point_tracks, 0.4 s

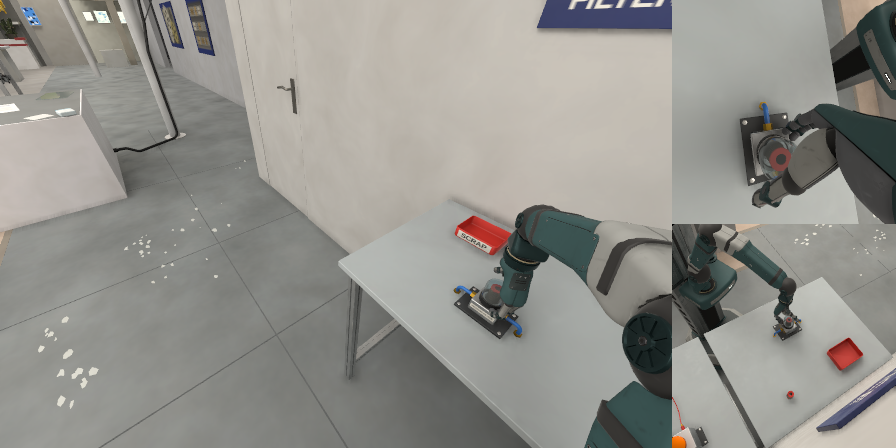R 411 169 661, 12 28 95, -17 95 -26, 88, tips 15 -5 124, 21 98 126, 4 98 125. Base. Camera 626, 0 -80 -61
0: (524.0, 287.6, 0.547)
1: (497.4, 268.6, 0.675)
2: (497.1, 312.0, 0.647)
3: (0.015, -0.005, 0.124)
4: (0.021, 0.098, 0.126)
5: (0.004, 0.098, 0.125)
base: (0.000, 0.000, 0.000)

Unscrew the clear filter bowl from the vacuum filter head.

0: (522.1, 289.3, 0.550)
1: (495.5, 273.0, 0.676)
2: (495.5, 310.1, 0.652)
3: (0.015, 0.007, 0.125)
4: (0.021, 0.089, 0.126)
5: (0.004, 0.092, 0.125)
